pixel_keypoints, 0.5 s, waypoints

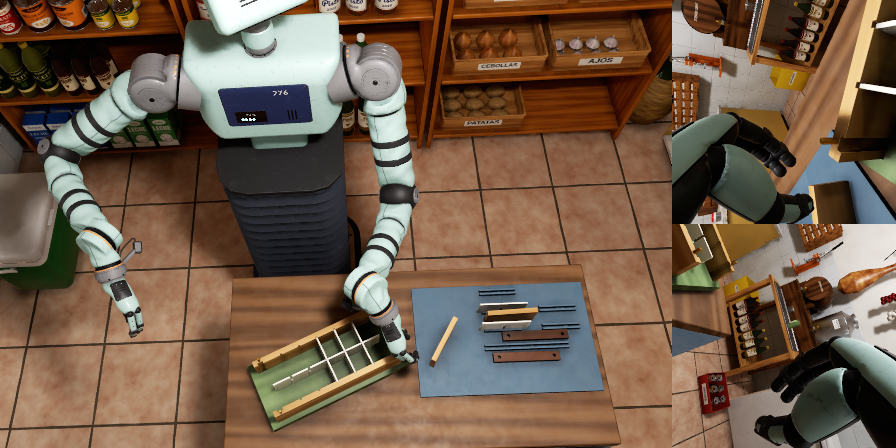R -445 219 1352, -11 77 63, 58 57 -59, 24, tips 13 21 105, 18 57 105, 3 57 105. L 163 271 1383, 52 29 80, -21 -87 45, 27, tips 12 -19 104, 18 -59 105, 4 -59 105. Base. Camera 1487, -4 -45 -89

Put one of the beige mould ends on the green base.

R291591500292636501302659499t500500500i500500500 L587666503592645512610669514t500500500i500500500 B500500500
